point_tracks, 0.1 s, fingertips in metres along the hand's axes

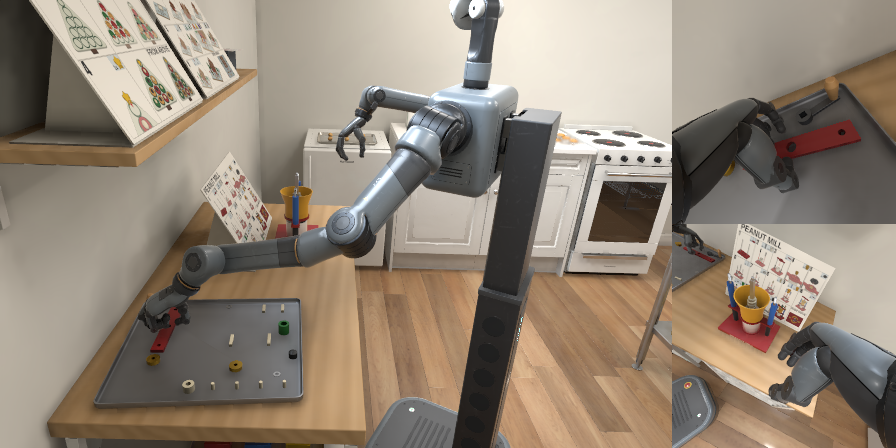R 63 -249 1754, 18 97 13, -98 18 4, 40, tips 17 18 124, 26 75 125, 6 75 124, -15 75 121. L -419 254 1198, -5 85 52, 96 -11 27, 23, tips 17 -19 107, 26 -74 109, 6 -43 75, -13 -40 66. Base. Camera 739, 3 -92 -40
0: (346.5, 120.9, 1.738)
1: (360.6, 152.6, 1.752)
2: (344.3, 155.7, 1.755)
3 thumb: (0.017, 0.018, 0.124)
4 index: (0.026, 0.075, 0.125)
5 middle: (0.006, 0.075, 0.124)
6 ring: (-0.015, 0.075, 0.121)
10: (158.7, 287.5, 1.136)
11: (174.8, 324.2, 1.203)
12: (156.3, 327.1, 1.192)
13 thumb: (0.017, -0.019, 0.107)
14 index: (0.026, -0.074, 0.109)
15 middle: (0.006, -0.043, 0.075)
16 ring: (-0.013, -0.040, 0.066)
base: (0.000, 0.000, 0.000)

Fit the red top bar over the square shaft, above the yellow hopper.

5 middle: (0.006, 0.074, 0.124)
6 ring: (-0.015, 0.076, 0.121)
10: (159.3, 288.9, 1.140)
11: (175.3, 325.4, 1.208)
12: (157.0, 328.3, 1.196)
